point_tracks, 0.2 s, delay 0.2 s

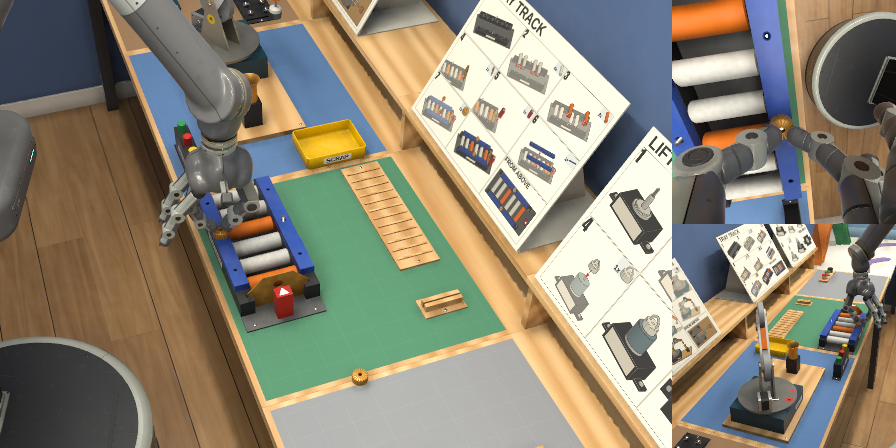R -208 -3 1694, -8 72 69, -98 6 -18, 4, tips 0 -14 172, 30 96 176, 0 13 176, -30 95 176. Base. Camera 1238, 1 -73 -68
0: (218.2, 170.0, 1.612)
1: (225.0, 220.8, 1.697)
2: (211.4, 221.6, 1.692)
3: (0.000, -0.014, 0.172)
4: (0.030, 0.096, 0.176)
5: (0.000, 0.013, 0.176)
6: (-0.030, 0.095, 0.176)
base: (0.000, 0.000, 0.000)

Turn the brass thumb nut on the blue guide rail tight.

0: (218.5, 173.4, 1.614)
1: (224.0, 224.4, 1.698)
2: (213.0, 222.5, 1.699)
3: (0.000, -0.003, 0.167)
4: (0.030, 0.095, 0.176)
5: (0.000, -0.014, 0.162)
6: (-0.030, 0.095, 0.177)
